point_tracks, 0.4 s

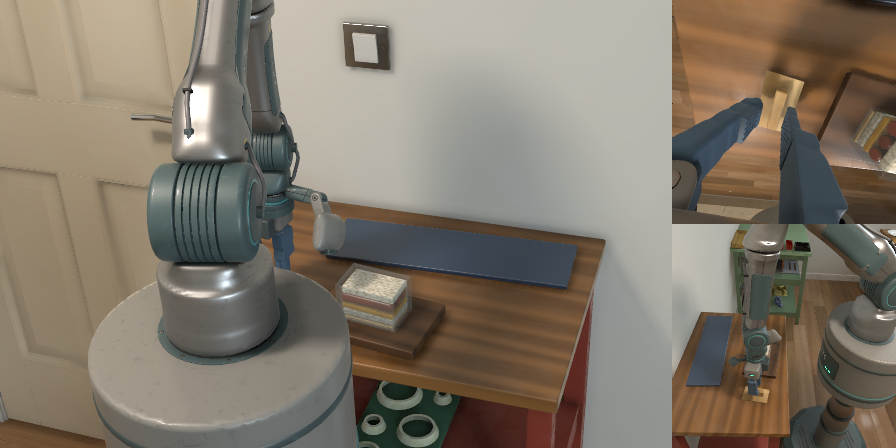R -95 85 1927, 6 84 54, 87 22 -44, 28. Camera 1165, -7 -84 -54
0: (273.4, 213.3, 1.862)
1: (268.0, 268.8, 1.937)
2: (291.7, 275.5, 1.916)

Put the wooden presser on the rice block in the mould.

0: (275.1, 230.5, 1.879)
1: (269.7, 284.8, 1.954)
2: (293.3, 291.6, 1.933)
